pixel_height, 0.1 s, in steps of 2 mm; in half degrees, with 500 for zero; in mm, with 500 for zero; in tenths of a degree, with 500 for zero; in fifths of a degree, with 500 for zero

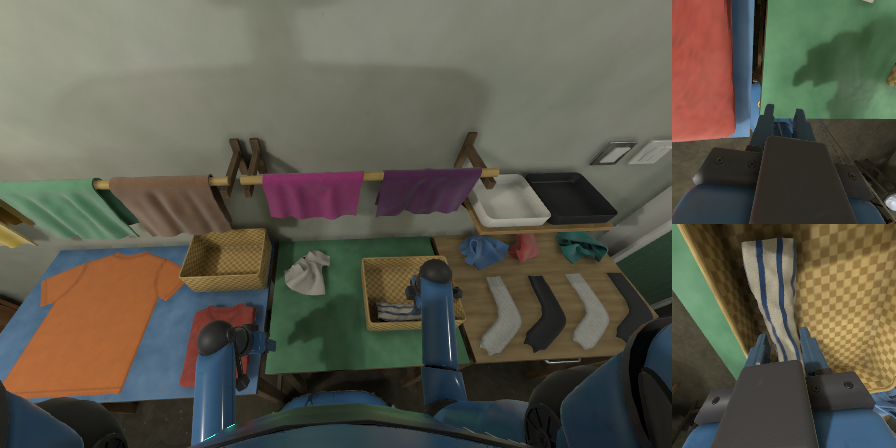R 256 824 319, 0 100 2, -1 -2 100, 44. L -201 803 186, 25 96 15, 97 -26 1, 29. Base. Head -3 52. Camera 1684, 0 78 62, 100 0 0

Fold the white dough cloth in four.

R414301438500503500500 L265346441 B500500500
